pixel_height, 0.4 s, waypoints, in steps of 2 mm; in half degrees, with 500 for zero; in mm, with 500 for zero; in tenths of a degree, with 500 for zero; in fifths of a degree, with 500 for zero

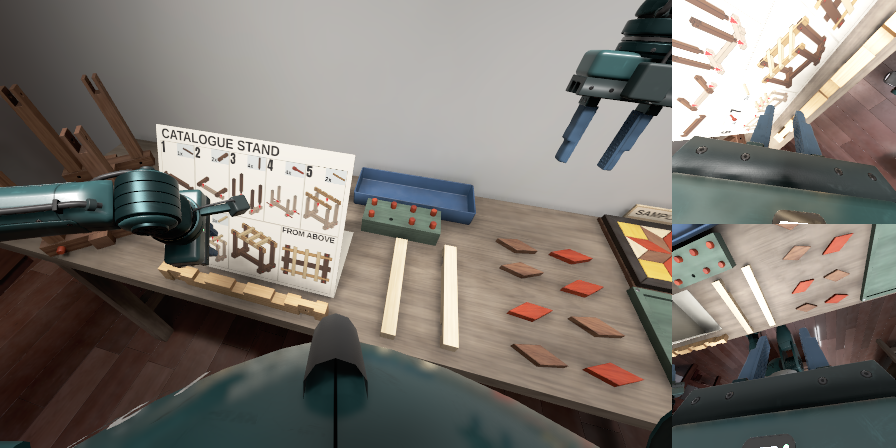R 348 222 327, -9 97 -24, 94 0 -34, 43. L -234 407 321, -9 90 43, 11 44 -89, 27. Base. Head 0 48. Camera 1350, 0 74 67, 100 0 0

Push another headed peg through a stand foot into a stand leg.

R586155564 L271239487509467460500 B500500500 E500499
